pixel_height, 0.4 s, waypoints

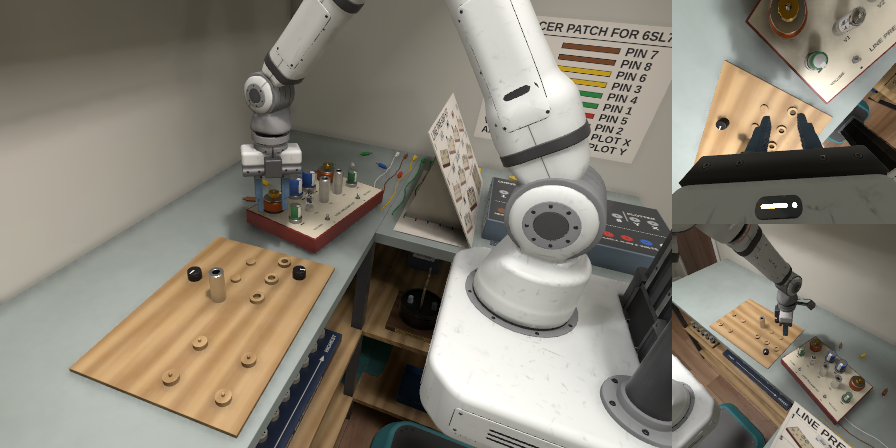R -105 401 720, 0 100 0, 97 0 24, 37. Base. Camera 537, 3 52 85, 100 -6 0

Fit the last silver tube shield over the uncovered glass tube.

R218248116500501500500 B500500500
